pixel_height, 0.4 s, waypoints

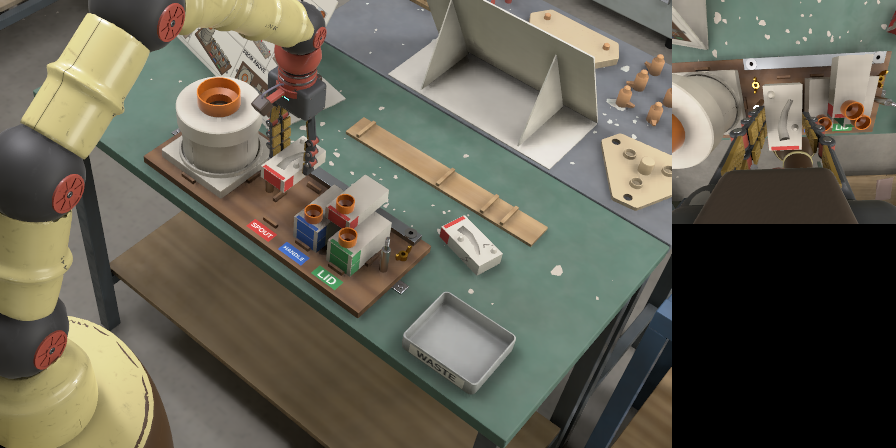R -3 1182 1206, 0 100 0, 75 0 -66, 55. Camera 1316, 5 75 66, 100 -6 0

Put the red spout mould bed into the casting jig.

R293161118500500499490
